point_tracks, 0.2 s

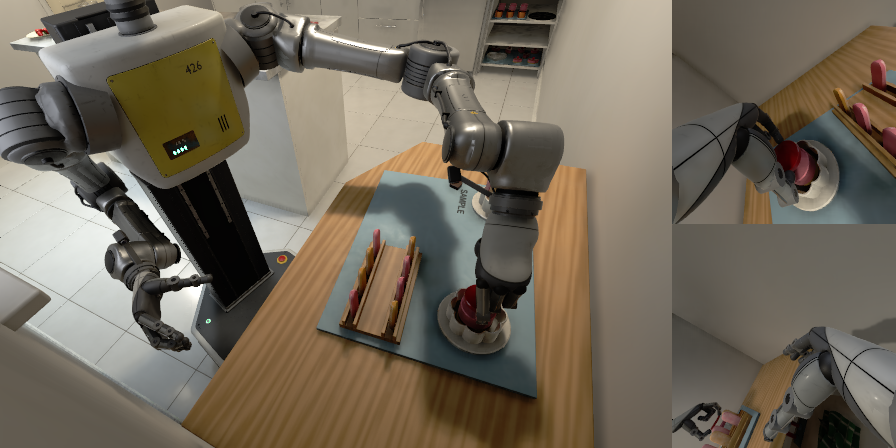R -261 149 605, 99 0 -17, -11 76 -64, 104, tips 9 -10 133, 25 112 135, 7 113 135, -11 113 131. L 230 119 527, 12 71 69, 31 -69 65, 29, tips 14 -19 123, 17 -81 125, 7 -48 73, -11 -45 64. Base. Camera 1420, -9 -69 -72
0: (133.0, 302.3, 0.626)
1: (203.4, 275.4, 0.645)
2: (177.2, 338.2, 0.566)
3: (0.009, -0.010, 0.133)
4: (0.025, 0.112, 0.135)
5: (0.007, 0.113, 0.135)
6: (-0.011, 0.113, 0.131)
10: (497.0, 248.3, 0.444)
11: (480.7, 285.4, 0.543)
12: (479.9, 311.6, 0.511)
13: (0.014, -0.019, 0.123)
14: (0.017, -0.081, 0.125)
15: (0.007, -0.048, 0.073)
16: (-0.011, -0.045, 0.064)
base: (0.000, 0.000, 0.000)

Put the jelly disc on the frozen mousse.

10: (497.1, 248.3, 0.444)
11: (480.7, 286.2, 0.542)
12: (480.0, 310.6, 0.512)
13: (0.012, -0.021, 0.122)
14: (0.017, -0.080, 0.125)
16: (-0.011, -0.045, 0.065)
